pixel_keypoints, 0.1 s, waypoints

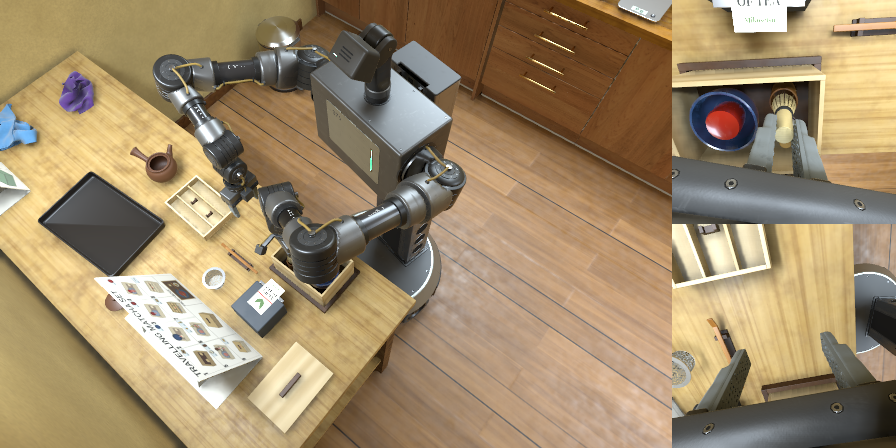R -283 -62 1531, 5 47 88, 64 -70 33, 74. L -138 75 1445, 5 47 88, -56 -72 41, 17. Base. Camera 1453, -5 -46 -88

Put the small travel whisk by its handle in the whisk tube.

R401439500 L449515515452536513456546515 B500500500
